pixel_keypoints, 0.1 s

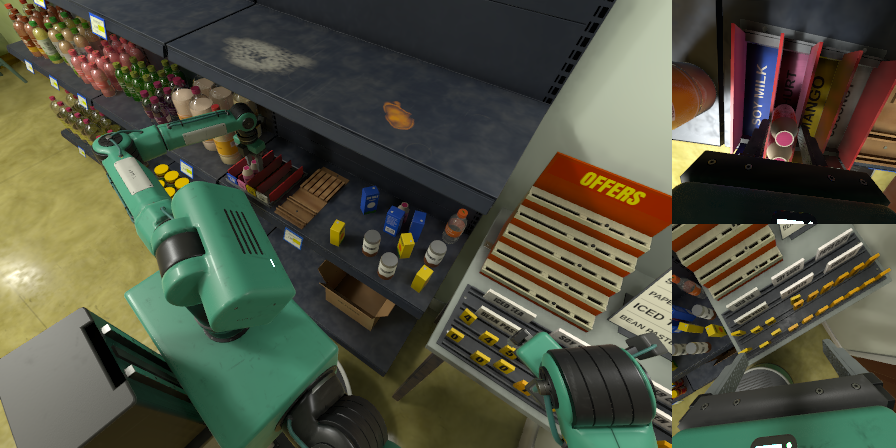R 331 237 507, 34 36 87, 54 68 -49, 110. L -304 -223 1210, -2 60 80, 81 48 -34, 43. Base. Camera 916, 2 -59 -81

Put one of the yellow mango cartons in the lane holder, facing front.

R729729499674670500745782500 L411364483424410485412399485 B500500500
